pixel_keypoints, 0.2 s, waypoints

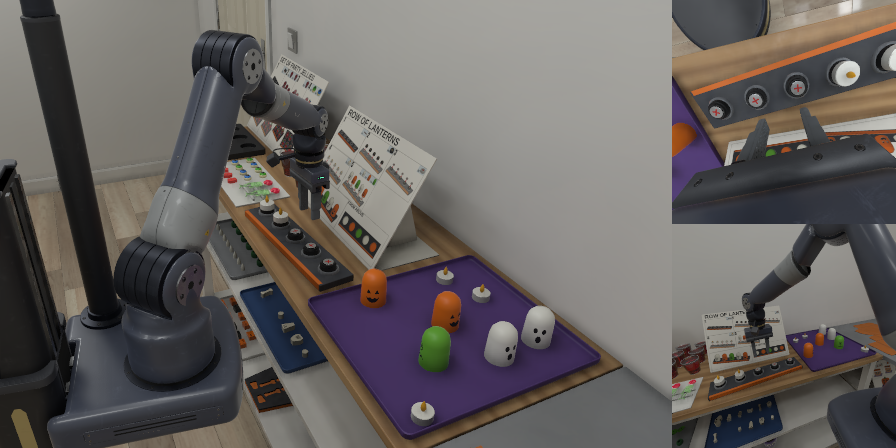R -64 -35 1356, -2 87 48, -52 -42 74, 47. Base. Camera 738, 2 -87 -48

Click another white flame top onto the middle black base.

R487419473496499471479480477 B500500500
